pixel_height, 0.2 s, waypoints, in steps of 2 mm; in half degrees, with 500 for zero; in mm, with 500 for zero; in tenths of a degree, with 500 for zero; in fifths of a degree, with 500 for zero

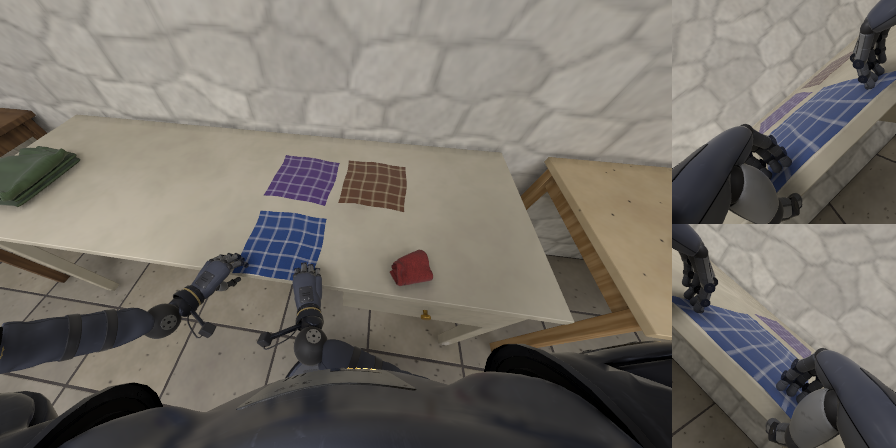R -100 653 247, -9 86 51, -14 -51 85, 35, tips 15 23 124, 21 71 126, 4 73 126, -13 69 122, -27 71 109. L -296 653 275, 23 86 46, -38 51 -77, 34, tips 15 -24 124, 21 -72 126, 4 -73 125, -12 -69 122, -28 -72 109. Base. Head -5 55. Camera 1454, 0 82 57, 100 0 0

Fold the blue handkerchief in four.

R302282400505500501492t500504500i500495500m500494500r500498500l500498500 L239273400505500498491t500496500i500506499m500505500r500503500l500503500 B500500500
